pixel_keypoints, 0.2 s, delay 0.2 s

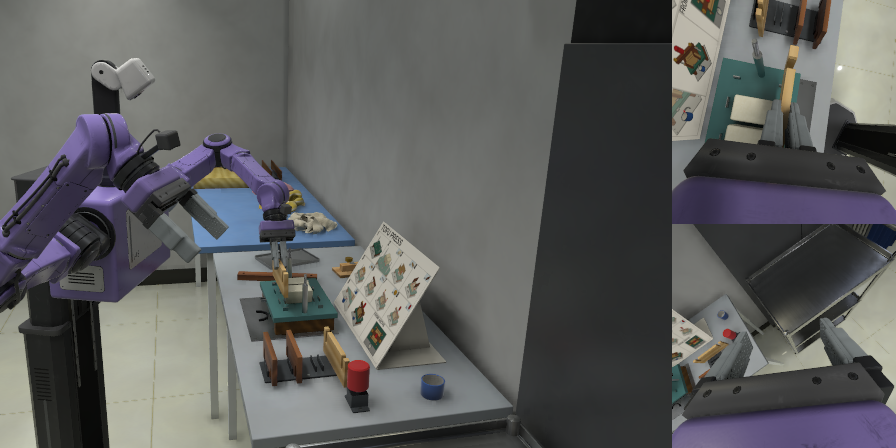R -199 23 919, 71 70 6, -21 30 -93, 94. L -155 112 1692, 13 94 -32, -96 4 -27, 11. Base. Camera 1526, 3 -96 -27

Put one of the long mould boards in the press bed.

R310437500383504500351540500 L440509518440569520447568518 B500500500
